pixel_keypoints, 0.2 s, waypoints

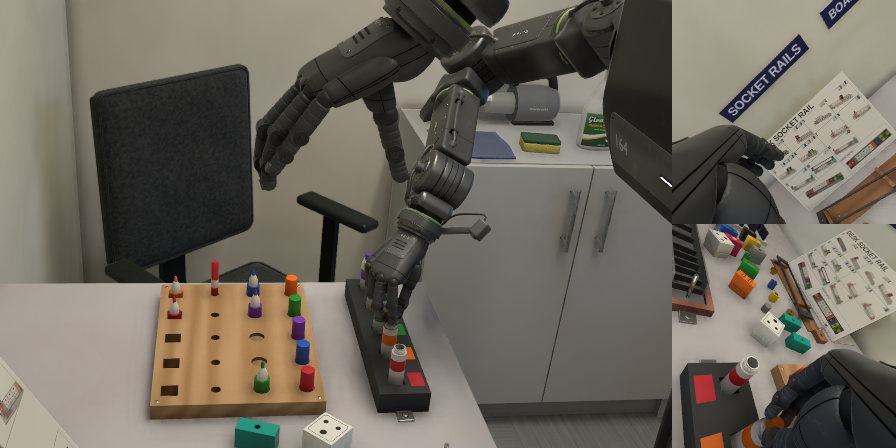R 81 128 1178, -9 90 42, -66 26 -70, 6, tips 13 29 105, 20 46 106, 6 48 105, -8 34 53, -18 33 48. L -1 -41 622, -7 90 44, 99 1 15, 81, tips 13 10 103, 18 -89 104, 3 -90 105, -11 -90 102, -24 -88 86. Base. Camera 720, 7 -90 -43

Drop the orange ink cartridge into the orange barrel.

R566521500562627502548640498t500496500i500503500m500503500r500500500l500500500 L510175500563419500431416500 B500500500
